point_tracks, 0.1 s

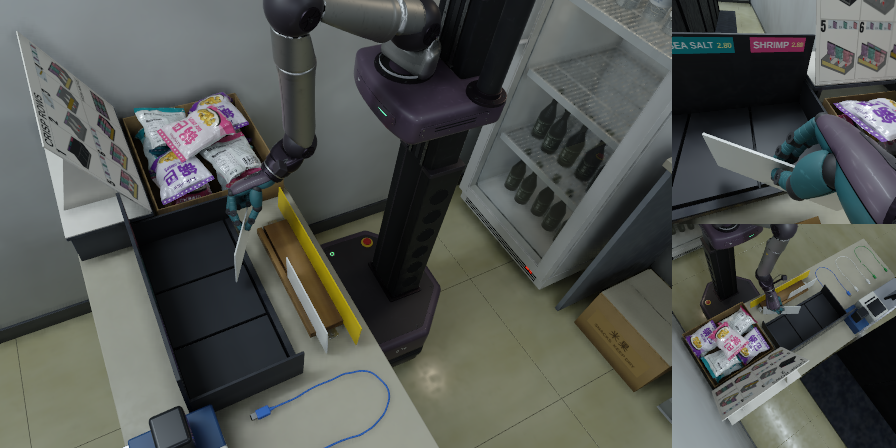R -216 2 1201, -11 93 35, -99 -12 0, 0, tips 15 38 124, 23 51 125, 6 52 124, -10 43 56, -22 41 51. Base. Camera 1896, 8 -63 -77
0: (245.0, 174.2, 1.159)
1: (246.6, 224.3, 1.201)
2: (238.1, 223.3, 1.201)
3: (0.015, 0.038, 0.124)
4: (0.023, 0.051, 0.125)
5: (0.006, 0.052, 0.124)
6: (-0.010, 0.043, 0.056)
7: (-0.022, 0.041, 0.051)
base: (0.000, 0.000, 0.000)

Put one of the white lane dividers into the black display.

0: (241.5, 179.3, 1.151)
1: (237.8, 229.1, 1.193)
2: (229.8, 226.7, 1.195)
3: (0.016, 0.047, 0.121)
4: (0.022, 0.046, 0.123)
5: (0.006, 0.049, 0.122)
7: (-0.021, 0.041, 0.052)
